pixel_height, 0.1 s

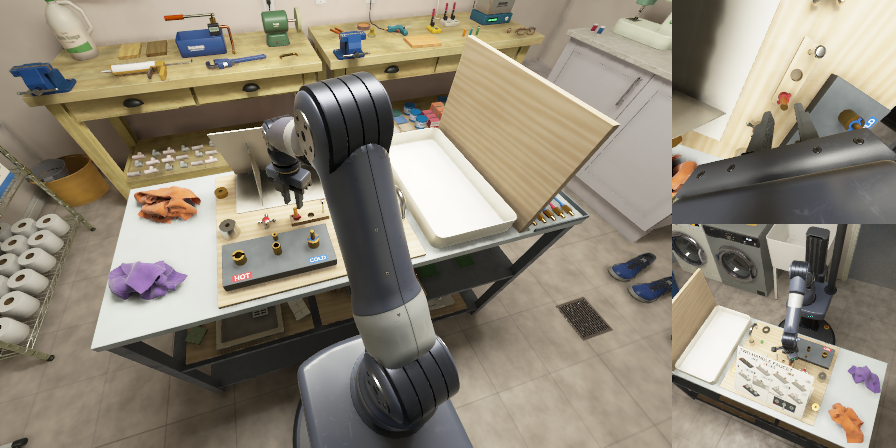R -122 581 539, 0 100 -1, 88 -1 -48, 32. Base. Head -17 52. Camera 682, 0 79 62, 100 0 0

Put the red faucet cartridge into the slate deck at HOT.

R293201101500500500500 B500500500
